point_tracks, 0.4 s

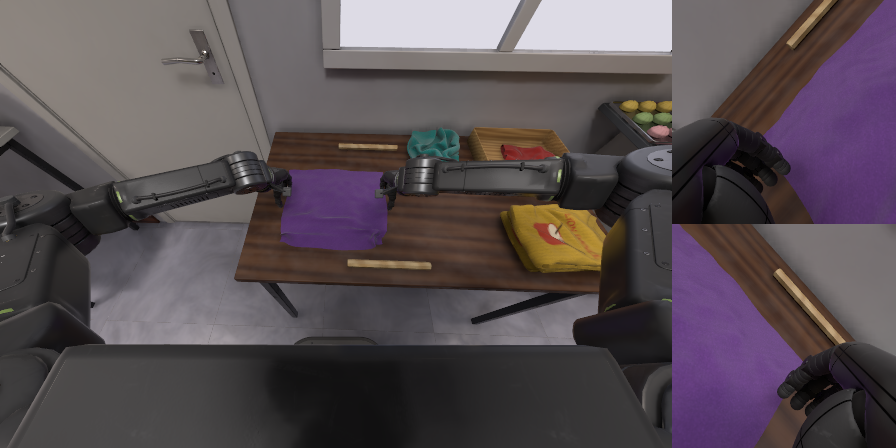R 145 -77 637, 0 53 85, -11 -84 53, 58, tips 13 4 105, 18 75 105, 3 74 105, -10 75 102, -22 75 92. L -149 -84 643, 0 53 85, -20 83 -52, 57, tips 13 -4 104, 18 -74 105, 3 -74 105, -11 -75 102, -23 -77 91. Base. Head 0 58. Camera 1335, 0 -53 -85
0: (395.4, 164.2, 0.536)
1: (389.1, 206.9, 0.617)
2: (382.7, 185.6, 0.658)
3: (0.013, 0.004, 0.105)
4: (0.018, 0.075, 0.105)
5: (0.003, 0.074, 0.105)
6: (-0.010, 0.075, 0.102)
7: (-0.022, 0.075, 0.092)
10: (273.5, 161.7, 0.542)
11: (278.7, 204.2, 0.623)
12: (287.4, 183.7, 0.664)
13: (0.013, -0.004, 0.104)
14: (0.018, -0.074, 0.105)
15: (0.003, -0.074, 0.105)
16: (-0.011, -0.075, 0.102)
17: (-0.023, -0.077, 0.091)
base: (0.000, 0.000, 0.000)
head: (0.002, 1.011)

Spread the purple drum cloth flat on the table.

0: (392.6, 163.2, 0.545)
1: (386.1, 205.5, 0.626)
2: (381.4, 184.6, 0.668)
3: (0.013, 0.005, 0.105)
6: (-0.010, 0.074, 0.102)
7: (-0.023, 0.076, 0.091)
10: (276.3, 160.8, 0.551)
11: (282.0, 202.8, 0.633)
12: (288.8, 182.3, 0.673)
16: (-0.011, -0.074, 0.102)
head: (0.003, 1.010)
